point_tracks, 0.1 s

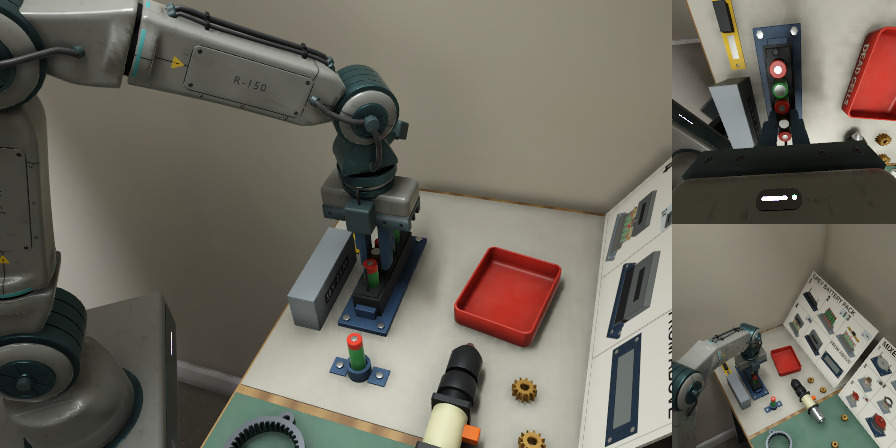R 54 43 783, 12 77 63, 92 16 -37, 17. Camera 604, -13 -76 -63
0: (368.1, 181.8, 0.707)
1: (362.6, 253.2, 0.790)
2: (389.1, 258.3, 0.776)

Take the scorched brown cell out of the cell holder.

0: (368.3, 178.1, 0.704)
1: (365.4, 250.7, 0.785)
2: (387.7, 254.8, 0.774)
